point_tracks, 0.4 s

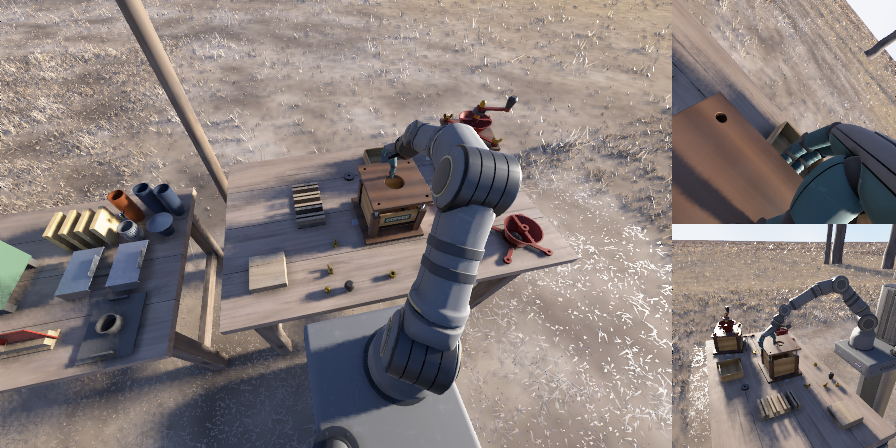R 168 -181 827, 0 59 81, -20 -79 58, 57, tips 13 4 105, 18 74 106, 3 74 105. Base. Head -11 54. Camera 1526, 0 -58 -81
0: (393.6, 135.0, 0.730)
1: (390.8, 175.2, 0.804)
2: (383.1, 159.5, 0.849)
3: (0.013, 0.004, 0.105)
4: (0.018, 0.074, 0.106)
5: (0.003, 0.074, 0.105)
base: (0.000, 0.000, 0.000)
head: (-0.200, 0.948)

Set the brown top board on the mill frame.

0: (393.0, 137.1, 0.734)
1: (389.6, 175.3, 0.813)
2: (383.5, 162.7, 0.849)
3: (0.018, 0.058, 0.086)
4: (0.017, 0.038, 0.097)
5: (0.003, 0.053, 0.101)
head: (-0.200, 0.945)
